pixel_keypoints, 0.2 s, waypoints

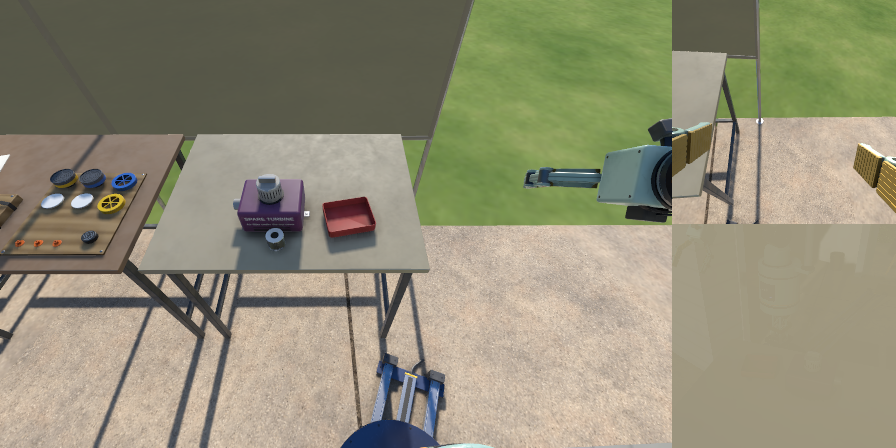R 502 -81 646, 13 -8 99, 98 13 -12, 176. Base. Camera 832, 0 -61 -79

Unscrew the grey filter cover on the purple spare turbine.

R776438502
